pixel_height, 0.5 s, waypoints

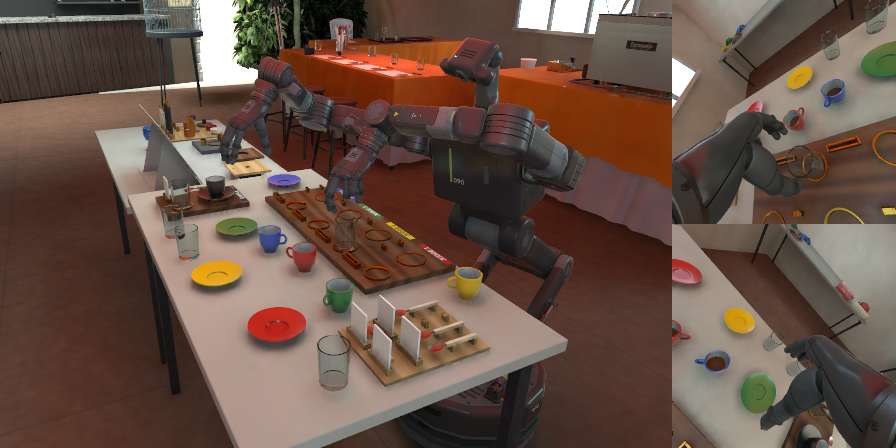R -218 395 1327, 0 100 0, -72 0 -70, 96, tips 15 -12 123, 21 106 124, 4 106 125, -13 107 122, -28 104 102. L 29 478 1210, 0 100 0, 74 0 67, 72, tips 15 -3 125, 24 -90 125, 6 -90 126, -10 -40 66, -22 -40 59. Base. Camera 622, 1 40 91, 100 -1 0

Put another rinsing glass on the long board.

R250153229500500500500 L345201146500500500501t500500500i500501500m500500500r500500500l501501501 B529500464
